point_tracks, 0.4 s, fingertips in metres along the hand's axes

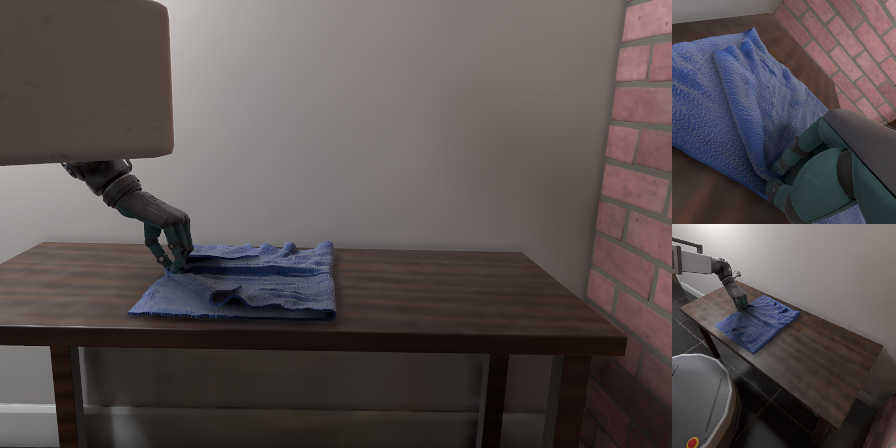R -277 71 940, 10 99 13, 99 -9 -9, 0, tips 18 43 120, 22 57 121, 5 52 120, -13 61 119, -28 78 107. Camera 310, 3 -97 -23
0: (162.2, 195.0, 0.925)
1: (166.8, 265.3, 0.941)
2: (178.1, 264.3, 0.939)
3 thumb: (0.018, 0.043, 0.120)
4 index: (0.022, 0.057, 0.121)
5 middle: (0.005, 0.052, 0.120)
6 ring: (-0.013, 0.061, 0.119)
7 little: (-0.028, 0.078, 0.107)

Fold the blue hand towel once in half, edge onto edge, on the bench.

0: (161.7, 196.6, 0.925)
1: (166.0, 266.9, 0.942)
2: (177.3, 265.9, 0.940)
3 thumb: (0.019, 0.049, 0.118)
4 index: (0.021, 0.048, 0.118)
5 middle: (0.005, 0.048, 0.118)
